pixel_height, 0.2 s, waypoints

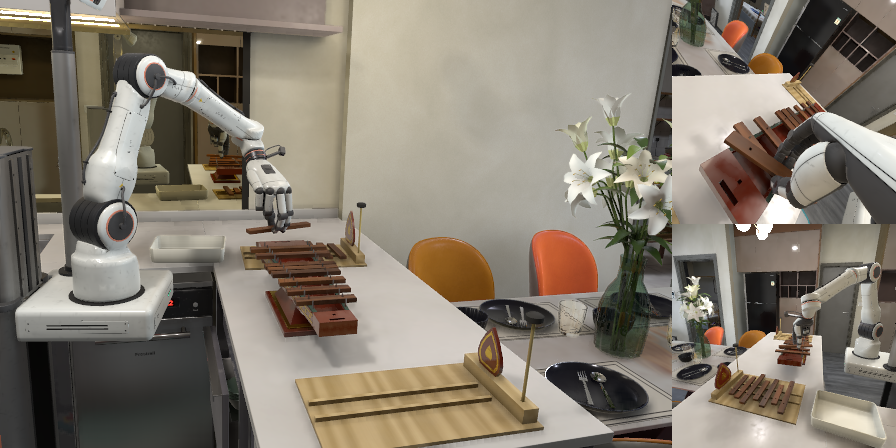R -160 405 1599, 1 100 -1, 59 -1 -80, 19, tips 22 46 176, 34 87 178, 8 87 178, -15 61 79, -31 60 72. Base. Camera 589, 1 24 97, 100 -5 0

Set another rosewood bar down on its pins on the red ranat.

R282231178498519500485t502525492i498488496m499488495r500500500l501500500 B500500500
